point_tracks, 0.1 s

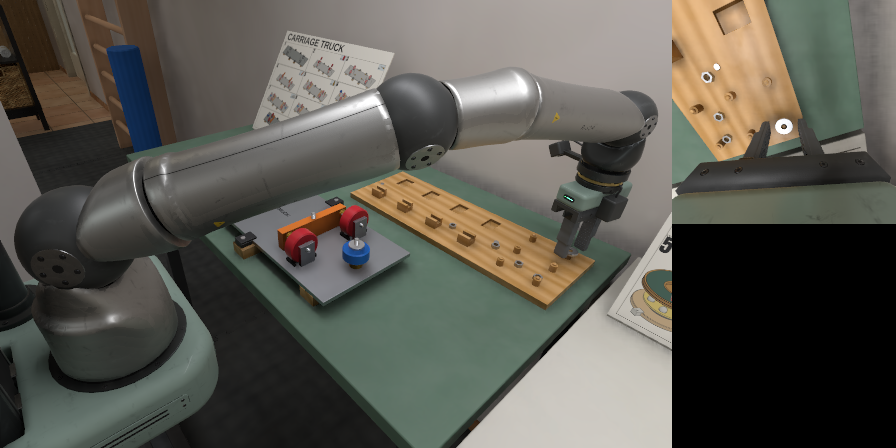R 405 38 703, -1 84 55, 91 -22 36, 39. Base. Camera 423, 1 -84 -55
0: (596.3, 182.7, 0.638)
1: (558.9, 249.1, 0.693)
2: (583.0, 240.9, 0.714)
base: (0.000, 0.000, 0.000)

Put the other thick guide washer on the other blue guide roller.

0: (596.0, 184.0, 0.638)
1: (558.5, 250.2, 0.694)
2: (582.6, 242.0, 0.715)
